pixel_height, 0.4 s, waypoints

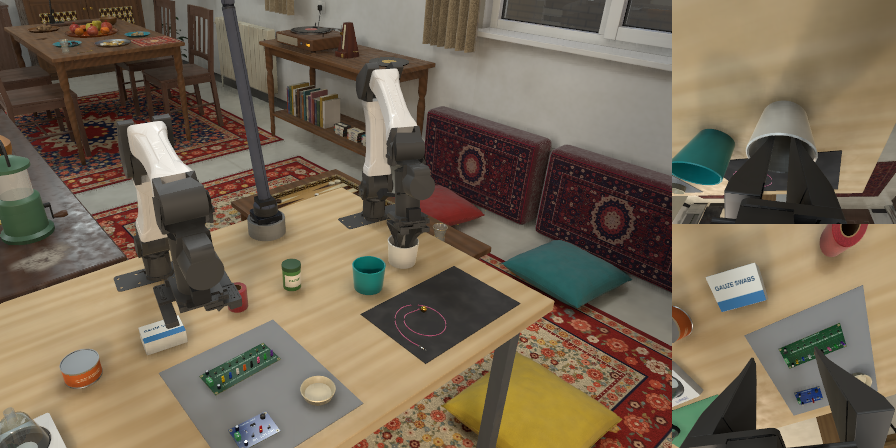R -252 614 780, 1 100 3, 89 -2 45, 75. L 161 689 1132, 5 97 -24, 97 1 22, 21. Camera 731, 0 49 87, 100 0 0

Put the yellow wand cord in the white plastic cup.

R195310117 L403218115500500500530
